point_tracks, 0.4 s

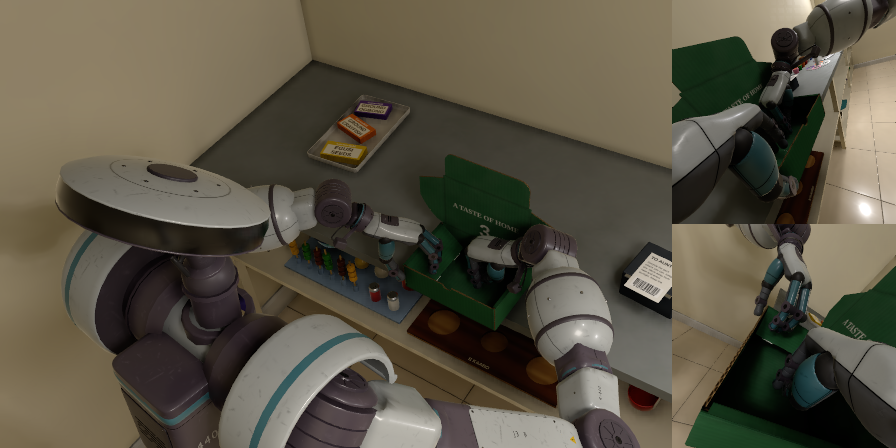R 330 127 1693, 2 60 80, -70 -57 44, 0, tips 18 60 146, 33 57 153, 4 66 154. L 180 104 1687, 35 76 54, -94 29 20, 54, tips 22 -22 153, 29 -95 155, 6 -97 154. Base. Camera 2215, -15 -69 -71
0: (487.6, 248.7, 1.597)
1: (483.4, 281.3, 1.689)
2: (476.5, 276.0, 1.698)
3: (0.018, 0.060, 0.146)
4: (0.033, 0.057, 0.153)
5: (0.004, 0.066, 0.154)
10: (398.2, 228.5, 1.622)
11: (398.9, 273.1, 1.695)
12: (430.0, 264.2, 1.680)
13: (0.022, -0.022, 0.153)
14: (0.029, -0.095, 0.155)
15: (0.006, -0.097, 0.154)
base: (0.000, 0.000, 0.000)

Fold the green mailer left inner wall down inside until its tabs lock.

0: (487.7, 251.8, 1.604)
1: (483.8, 284.6, 1.695)
2: (476.9, 279.3, 1.704)
3: (0.016, 0.051, 0.149)
4: (0.035, 0.064, 0.156)
5: (0.004, 0.069, 0.156)
10: (402.9, 231.2, 1.615)
11: (395.5, 271.1, 1.701)
12: (428.9, 266.8, 1.686)
13: (0.021, -0.023, 0.153)
14: (0.029, -0.096, 0.155)
15: (0.005, -0.103, 0.154)
